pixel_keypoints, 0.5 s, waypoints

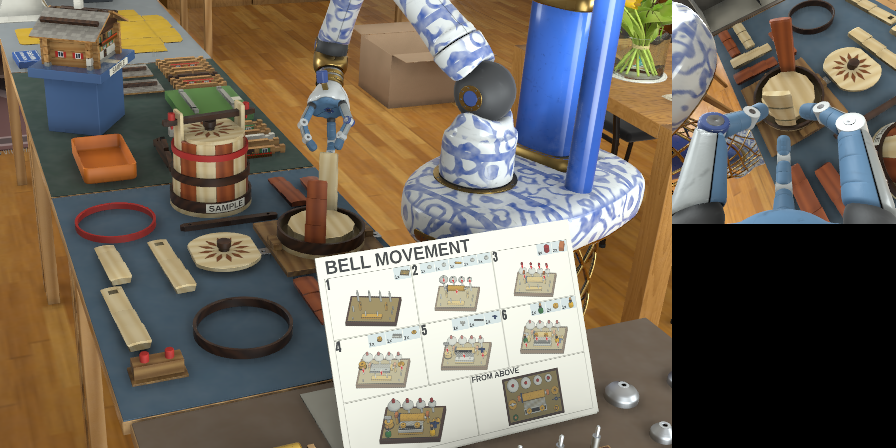R -19 -158 1964, -4 91 -42, -78 24 58, 43, tips 0 -29 147, 25 15 147, -27 15 147. Base. Camera 899, 4 -90 -44

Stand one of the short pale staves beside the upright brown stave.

R496277438494369474491363482t500504500i497498500m504497500 B500500500
